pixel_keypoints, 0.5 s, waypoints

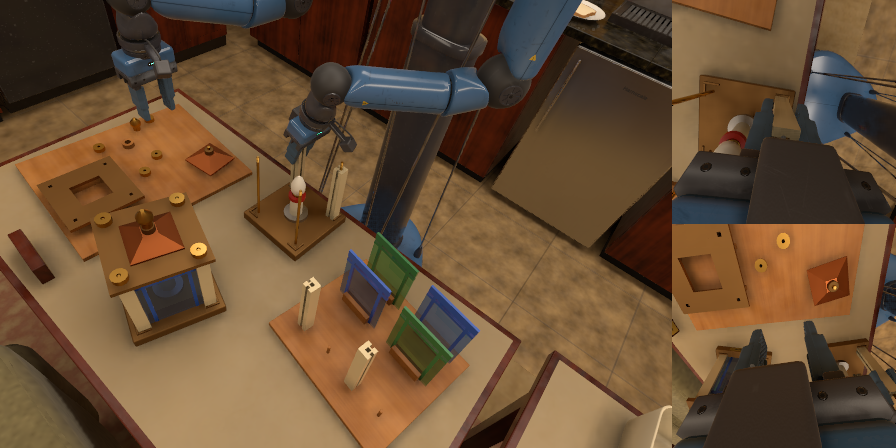R -360 -234 833, -13 62 77, 65 -53 54, 45. L -88 -160 940, -35 41 84, 66 -52 54, 26. Base. Camera 765, 13 -62 -77

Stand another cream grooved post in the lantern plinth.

R307240500 L477344500470384506450403495 B500500500
